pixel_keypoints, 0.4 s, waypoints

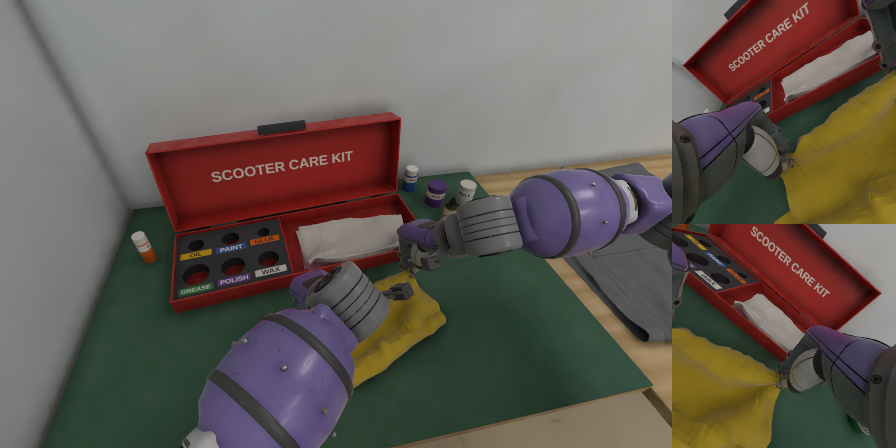R 138 85 631, -1 73 68, -42 -62 66, 0, tips 13 40 125, 21 50 126, 3 50 126, -13 47 121. L -24 160 577, -1 73 69, 47 61 -64, 0, tips 15 -34 122, 21 -45 124, 4 -43 123, -13 -47 122. Base. Camera 550, 0 -73 -68

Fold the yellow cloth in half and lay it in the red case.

R589479466579560469573549470t508544473i497472485m502485491r500500500 L483543438488623446482610447t506464481i497521487m502508494 B501500500
